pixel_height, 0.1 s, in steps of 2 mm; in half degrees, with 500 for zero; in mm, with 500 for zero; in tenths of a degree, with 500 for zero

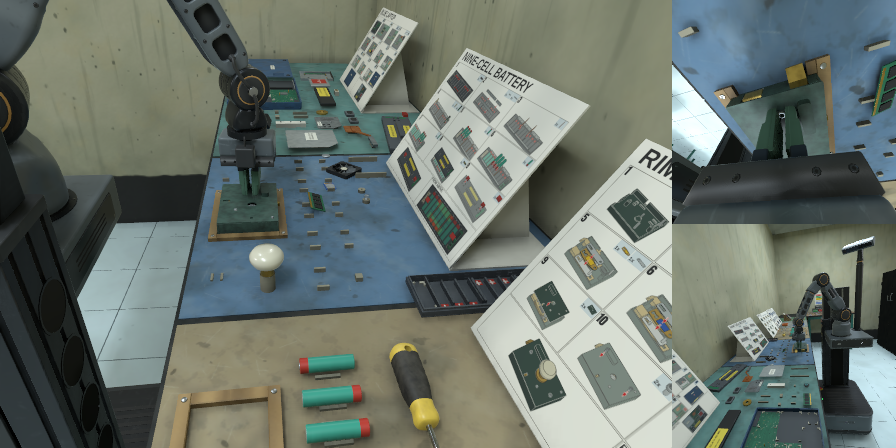R -146 383 774, 1 100 1, 100 -1 3, 8. Base. Camera 1225, 2 51 86, 100 -4 0

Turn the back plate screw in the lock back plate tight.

R249184421500523500492 B500500500
